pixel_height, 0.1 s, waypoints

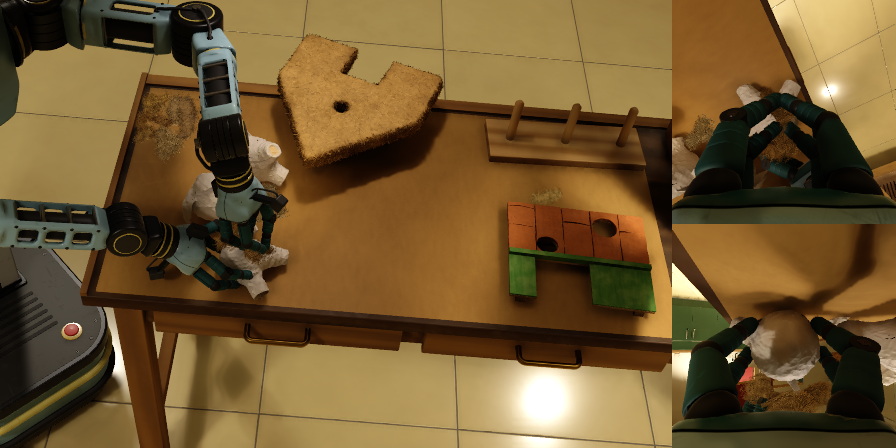R -89 1305 1021, 78 59 20, -25 0 97, 53, tips 19 -34 131, 19 35 131, -19 44 131, -19 -42 131. L -56 1224 998, 21 97 -14, -50 -1 -86, 0, tips 19 1 131, 19 -8 132, -19 -10 132, -19 6 132. Camera 1342, 5 76 65, 100 -7 0

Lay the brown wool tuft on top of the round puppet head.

R234261035500500500485t500503500i498497500m499494500r499506500 L252246107500499500500t500474481i500540468m500540470r500461468
